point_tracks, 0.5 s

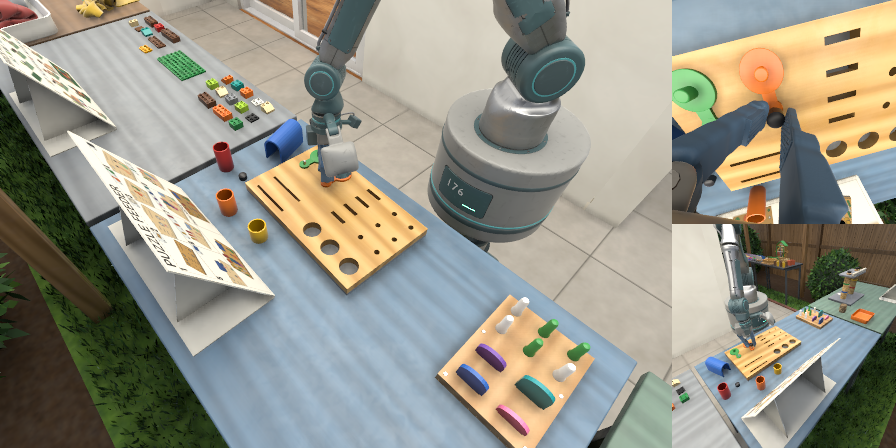R -22 -119 942, 0 73 69, 17 68 -72, 21. Base. Camera 729, 1 -63 -78
0: (325.6, 131.6, 0.860)
1: (324.9, 170.2, 0.957)
2: (327.5, 179.8, 0.928)
base: (0.000, 0.000, 0.000)

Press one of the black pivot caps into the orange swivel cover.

0: (325.0, 135.4, 0.868)
1: (324.6, 174.2, 0.961)
2: (326.7, 181.8, 0.938)
